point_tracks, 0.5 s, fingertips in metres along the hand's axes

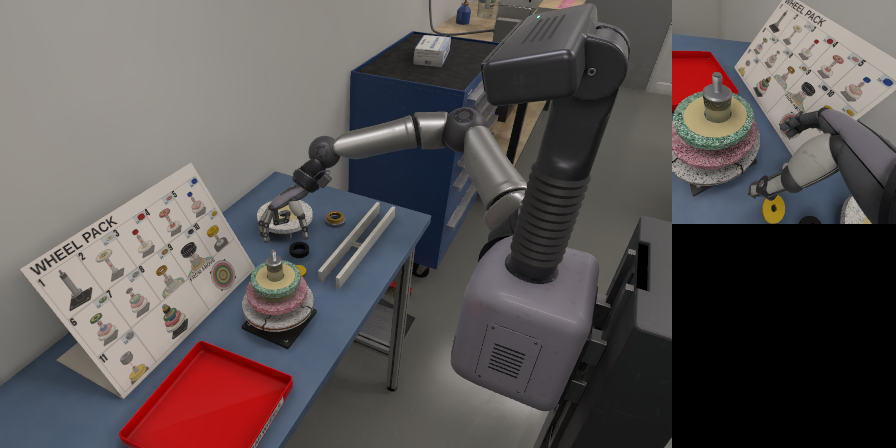R -110 26 1065, 6 98 18, -100 6 0, 72, tips 12 -3 104, 20 81 105, 5 81 105, -9 34 55. Base. Camera 806, 0 -81 -59
0: (280.3, 180.5, 1.043)
1: (305.7, 233.7, 1.065)
2: (263.9, 236.3, 1.065)
3 thumb: (0.012, -0.003, 0.104)
4 index: (0.020, 0.081, 0.105)
5 middle: (0.005, 0.081, 0.105)
6 ring: (-0.009, 0.034, 0.055)
base: (0.000, 0.000, 0.000)

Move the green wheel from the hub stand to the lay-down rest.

0: (267.6, 184.9, 1.001)
1: (295.6, 239.8, 1.019)
2: (251.8, 244.0, 1.016)
3 thumb: (0.013, -0.003, 0.104)
